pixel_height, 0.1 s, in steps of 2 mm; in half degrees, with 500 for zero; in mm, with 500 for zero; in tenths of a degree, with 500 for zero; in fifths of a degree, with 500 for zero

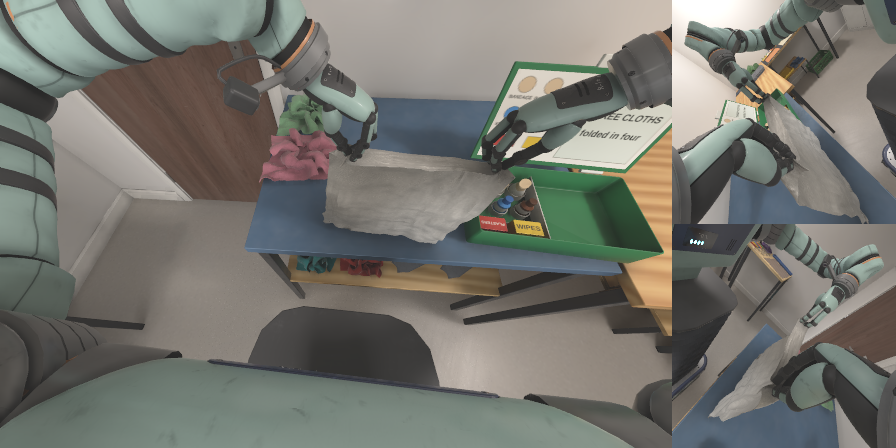R 232 241 221, 0 100 0, -98 0 20, 0, tips 12 37 102, 18 47 105, 2 50 105. L 14 242 247, -1 100 0, -100 -1 3, 0, tips 11 -40 101, 18 -47 105, 2 -46 104. Base. Head 6 54. Camera 1341, -1 88 47, 100 1 0

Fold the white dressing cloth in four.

R494161543500500500500t504524486i498481491m501488494 L348150542500500500500t505478487i499521490m502509495 B500500500
